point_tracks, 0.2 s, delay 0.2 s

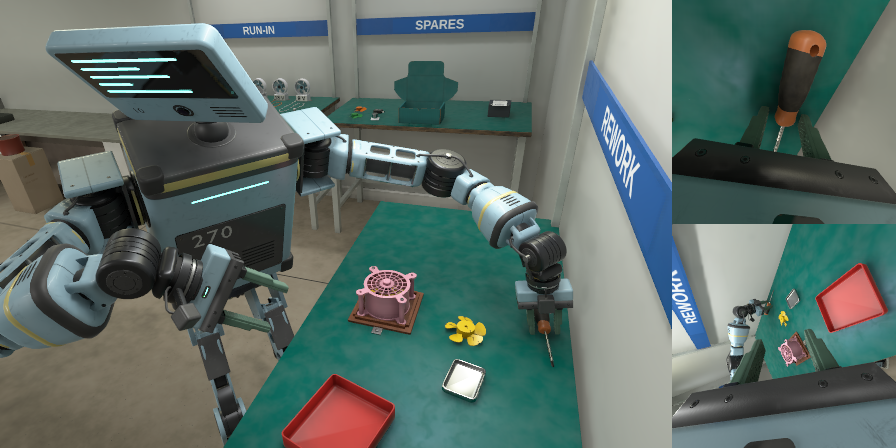R -100 125 669, 82 35 45, -42 91 5, 56. L 484 241 1016, 22 88 42, 95 -9 -31, 42. Base. Camera 751, -6 -87 -49
0: (193.8, 282.1, 0.615)
1: (279.7, 282.6, 0.667)
2: (259.3, 327.3, 0.671)
10: (542.1, 284.4, 0.965)
11: (558.1, 326.6, 1.006)
12: (528.8, 327.1, 1.025)
base: (0.000, 0.000, 0.000)

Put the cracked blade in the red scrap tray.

0: (193.8, 282.0, 0.615)
1: (279.8, 282.6, 0.667)
2: (259.3, 327.3, 0.671)
10: (532.6, 267.0, 0.947)
11: (551.6, 310.7, 0.986)
12: (518.0, 311.4, 1.009)
